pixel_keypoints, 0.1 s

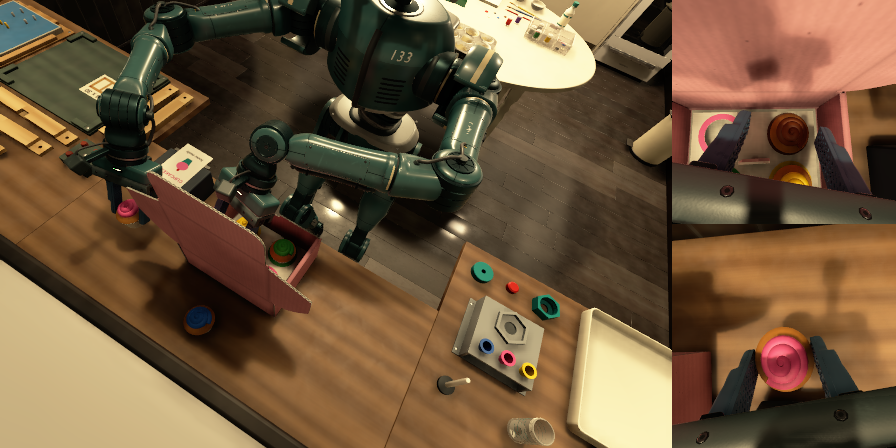R -412 -24 671, -28 79 54, -93 -36 5, 51. L -206 21 636, -49 75 44, -73 -63 26, 64. Base. Camera 715, 16 -50 -85

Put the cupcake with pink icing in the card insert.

R300371453317466458288448458 L440448468399498479421543471 B500500500
